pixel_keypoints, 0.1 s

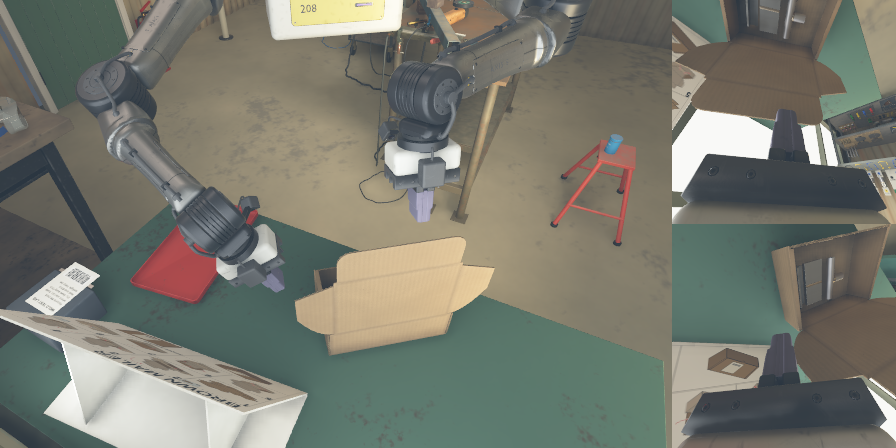R -104 94 744, 44 58 69, 88 -45 -19, 0. L 126 -22 651, 6 87 50, 98 -15 14, 0. Base. Camera 1605, -1 -72 -70

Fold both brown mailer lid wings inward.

R374537471418597473430587470 L592376465596492468580496467 B500500500
